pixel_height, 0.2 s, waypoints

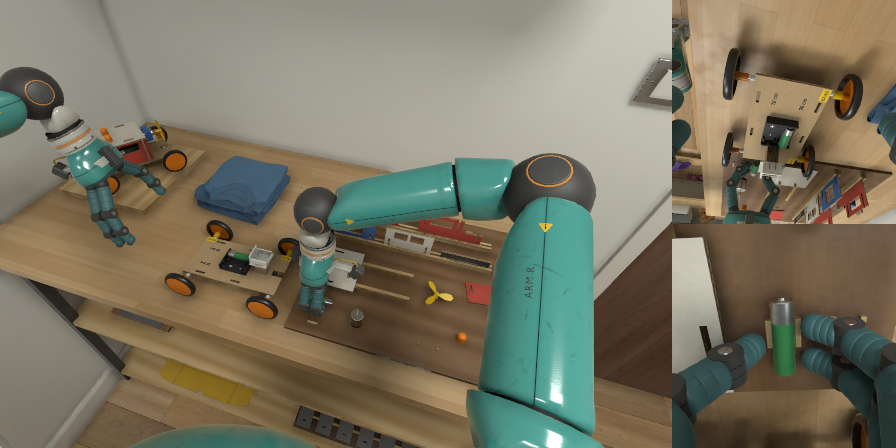R -18 596 393, 0 100 1, -28 0 -96, 21, tips 0 -20 145, 12 18 146, -12 18 146. L -350 457 482, 34 94 -4, 11 0 99, 120, tips 0 69 145, 12 -68 147, -12 -67 147. Base. Camera 621, 2 71 71, 100 -3 0

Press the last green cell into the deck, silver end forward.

R317296025500500500492t500504501i500496500m500496500 L141211164500500501499t500500500i500500500m500500500 B500499500
